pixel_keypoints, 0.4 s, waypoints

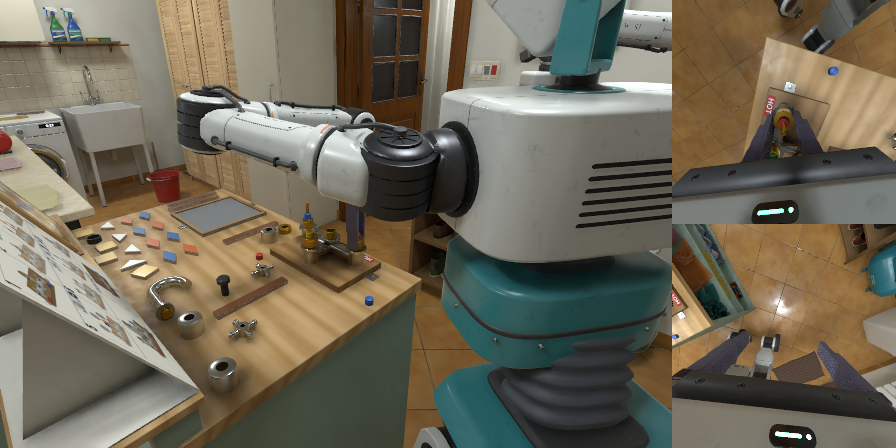R 460 -168 861, 2 91 42, 98 -10 16, 128. L 46 35 870, 2 91 42, -37 40 -84, 36. Base. Camera 481, -2 -91 -42

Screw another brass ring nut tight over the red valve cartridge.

R712305500 L519448501510523521529519481 B500500500
